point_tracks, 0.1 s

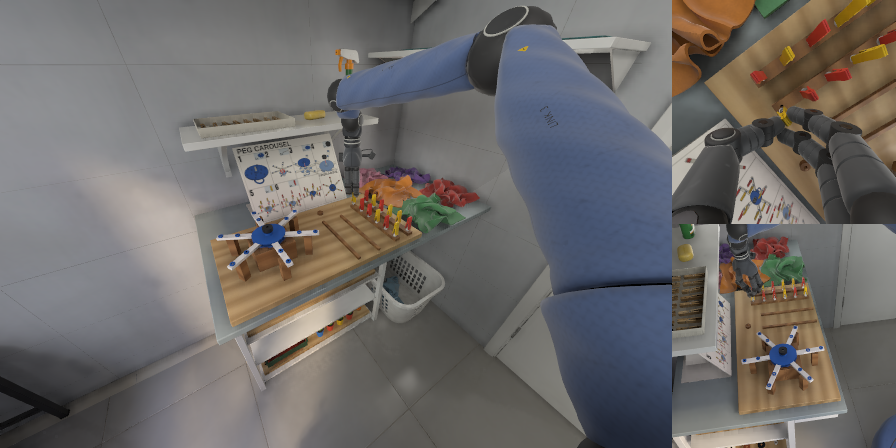R 67 -132 904, 5 85 53, -10 53 -84, 0, tips 0 -10 175, 15 12 178, -15 1 174. Base. Head -10 35. Camera 515, 0 -82 -58
0: (351.4, 160.6, 0.841)
1: (351.7, 189.2, 0.913)
2: (351.5, 191.2, 0.896)
3: (0.000, -0.010, 0.175)
4: (0.015, 0.012, 0.178)
5: (-0.015, 0.001, 0.174)
base: (0.000, 0.000, 0.000)
head: (-0.171, 0.610)

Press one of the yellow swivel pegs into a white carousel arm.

0: (345.2, 156.7, 0.814)
1: (346.0, 186.5, 0.885)
2: (345.5, 188.5, 0.869)
3: (0.000, 0.004, 0.169)
4: (0.015, -0.005, 0.171)
5: (-0.015, -0.005, 0.172)
head: (-0.169, 0.611)
